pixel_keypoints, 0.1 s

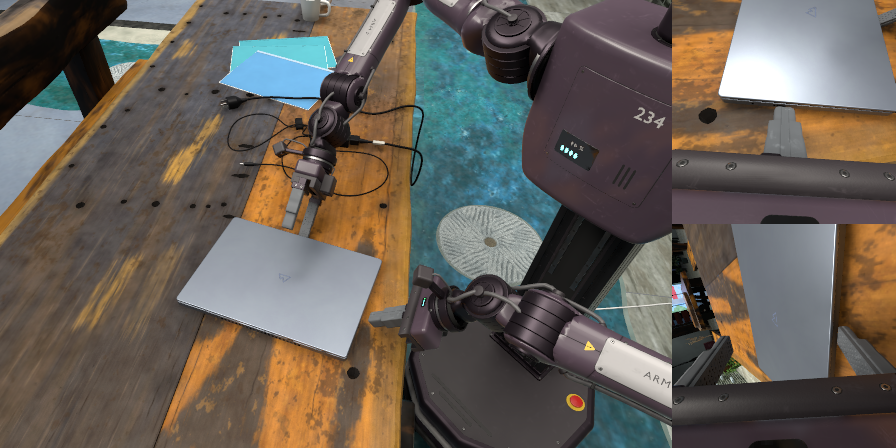R -74 7 901, -29 95 -11, 17 17 97, 110. L 71 163 798, -74 24 63, 34 -68 65, 0. Camera 728, 2 -68 -73

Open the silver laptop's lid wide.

R478421495451499495468515495 L602628500
